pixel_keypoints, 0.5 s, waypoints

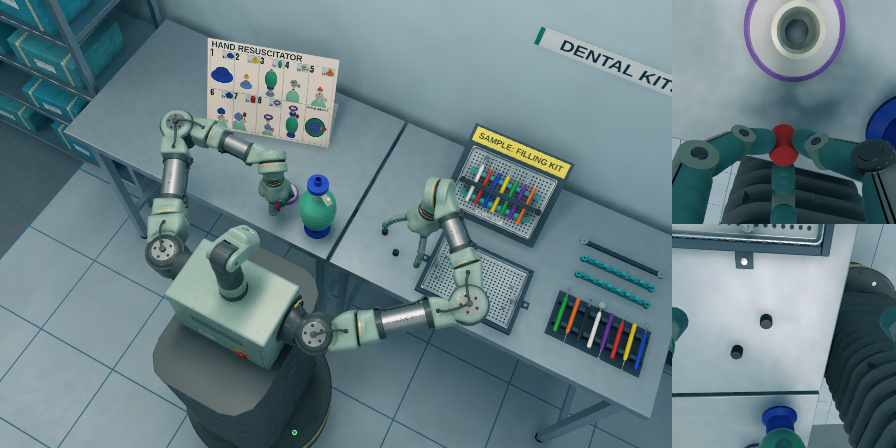R 214 38 1686, -18 47 86, -80 44 -41, 142, tips 0 -82 147, 71 41 147, -71 41 147. L -182 -58 1838, -4 46 88, 94 -28 18, 16, tips 0 15 146, 13 -8 146, -15 -9 146. Base. Camera 1673, 4 -46 -89

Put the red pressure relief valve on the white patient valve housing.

R565452529539449524541520512i500500500m500500500 L443406426447437431443445430t500483491i481510488m520513486 B500500500
